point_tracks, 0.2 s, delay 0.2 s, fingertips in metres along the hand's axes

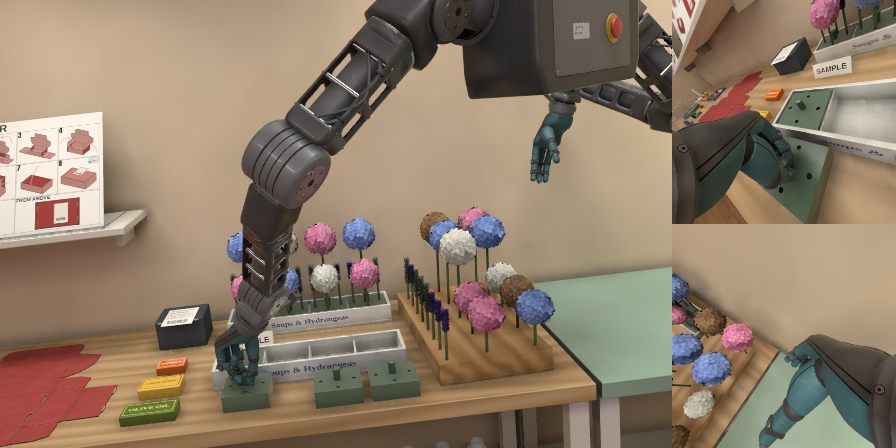R 515 -137 1647, -10 94 -32, -15 31 94, 96, tips 15 -12 123, 21 106 124, 4 106 125, -13 107 122. L -184 309 1349, 12 97 21, 78 4 -62, 8, tips 15 -32 124, 24 -56 126, 6 -54 125, -10 -41 66. Base. Camera 617, -11 -97 -21
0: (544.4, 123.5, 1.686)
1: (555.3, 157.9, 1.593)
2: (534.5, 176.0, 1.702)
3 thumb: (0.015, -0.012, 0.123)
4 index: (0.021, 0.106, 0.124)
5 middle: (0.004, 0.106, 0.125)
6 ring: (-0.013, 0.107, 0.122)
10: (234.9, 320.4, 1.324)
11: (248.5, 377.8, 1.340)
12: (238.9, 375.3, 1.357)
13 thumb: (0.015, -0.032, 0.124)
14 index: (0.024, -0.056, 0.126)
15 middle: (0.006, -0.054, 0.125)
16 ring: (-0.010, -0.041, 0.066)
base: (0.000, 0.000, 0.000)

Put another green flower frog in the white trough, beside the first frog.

10: (233.5, 311.9, 1.320)
11: (245.9, 369.3, 1.339)
12: (238.9, 367.6, 1.351)
13 thumb: (0.017, -0.051, 0.118)
14 index: (0.022, -0.047, 0.122)
15 middle: (0.006, -0.048, 0.122)
16 ring: (-0.010, -0.041, 0.061)
